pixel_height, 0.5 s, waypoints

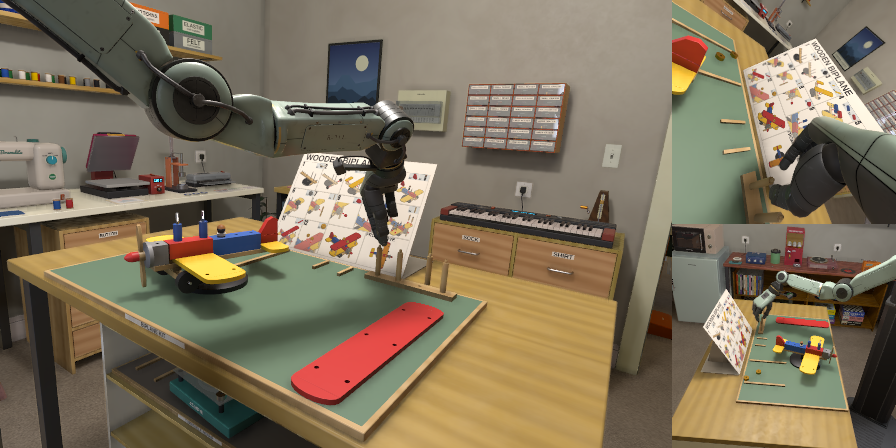R 107 218 893, 21 98 3, -11 0 99, 13, tips 20 33 148, 21 79 150, 8 52 90, -14 49 80. Base. Camera 332, 1 22 98, 100 -5 0

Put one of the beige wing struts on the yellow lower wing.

R378251075499499500500t500500500i500500500m500500500r500500499 B500500500
